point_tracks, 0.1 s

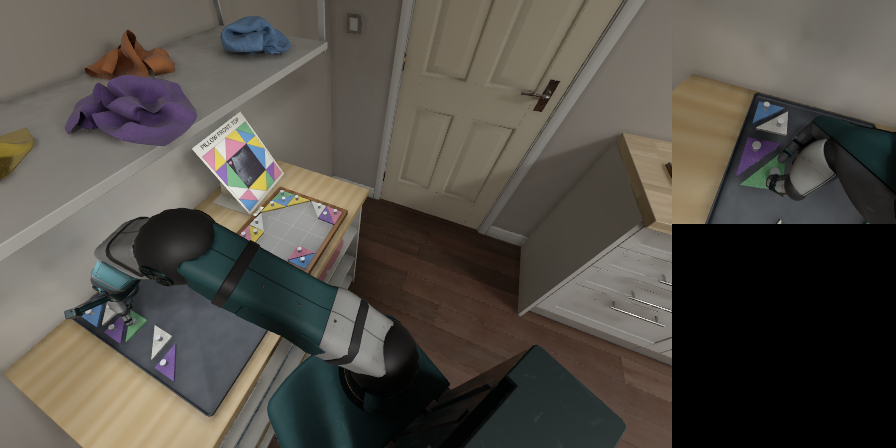R -567 252 725, -6 88 47, -66 -39 65, 11, tips 15 29 124, 15 65 125, 7 43 74. Base. Camera 769, 0 -65 -76
0: (111.9, 281.3, 0.669)
1: (127.4, 319.2, 0.715)
2: (125.6, 312.3, 0.735)
3: (0.015, 0.029, 0.124)
4: (0.015, 0.065, 0.125)
5: (0.007, 0.043, 0.074)
base: (0.000, 0.000, 0.000)

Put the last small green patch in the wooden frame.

0: (115.2, 283.1, 0.678)
1: (130.3, 320.5, 0.724)
2: (128.5, 313.6, 0.744)
3: (0.015, 0.028, 0.124)
